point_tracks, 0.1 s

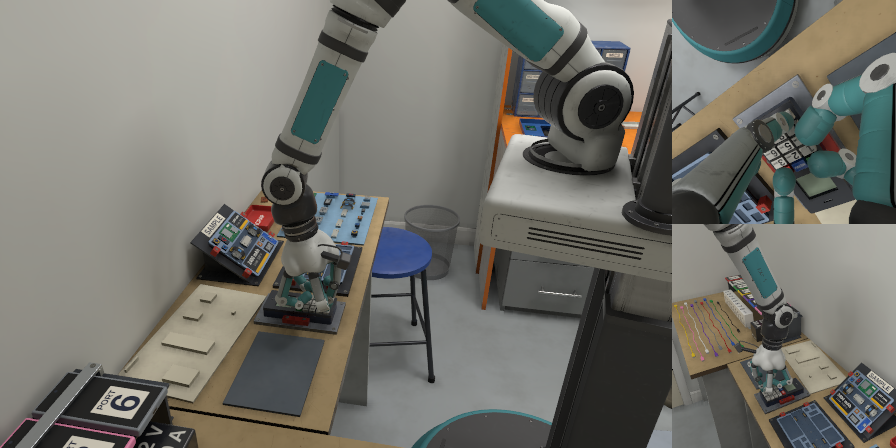R -20 147 974, 26 87 41, -95 14 29, 21, tips 0 0 146, 25 -9 109, 16 22 108, -16 22 109, -25 -9 108. Base. Camera 637, 0 -88 -47
0: (306.2, 247.1, 0.924)
1: (334.7, 301.7, 0.968)
2: (314.1, 303.8, 0.979)
3: (0.000, 0.000, 0.146)
4: (0.025, -0.009, 0.109)
5: (0.016, 0.022, 0.108)
6: (-0.016, 0.022, 0.109)
7: (-0.025, -0.009, 0.108)
base: (0.000, 0.000, 0.000)

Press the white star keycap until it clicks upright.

0: (306.9, 251.0, 0.928)
1: (335.0, 305.3, 0.972)
2: (314.3, 307.3, 0.984)
4: (0.026, -0.008, 0.109)
5: (0.016, 0.022, 0.109)
7: (-0.026, -0.009, 0.108)
